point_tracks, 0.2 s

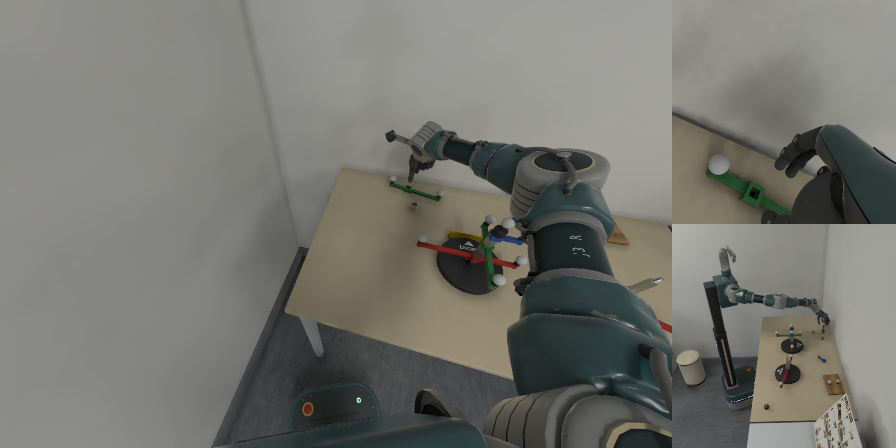R 274 -178 820, 0 62 79, 46 -70 55, 42, tips 15 18 124, 24 75 125, 6 76 126, -10 40 66, -21 39 60. Base. Head -8 52. Camera 629, 0 -61 -79
0: (421.9, 143.0, 0.726)
1: (409.4, 178.2, 0.803)
2: (414.3, 168.1, 0.837)
3: (0.015, 0.018, 0.124)
4: (0.024, 0.075, 0.125)
5: (0.006, 0.076, 0.126)
6: (-0.010, 0.040, 0.066)
7: (-0.021, 0.039, 0.060)
base: (0.000, 0.000, 0.000)
head: (-0.139, 0.907)

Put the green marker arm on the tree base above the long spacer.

0: (421.3, 144.8, 0.736)
1: (409.0, 179.4, 0.813)
2: (413.9, 169.3, 0.847)
7: (-0.021, 0.039, 0.059)
head: (-0.138, 0.907)
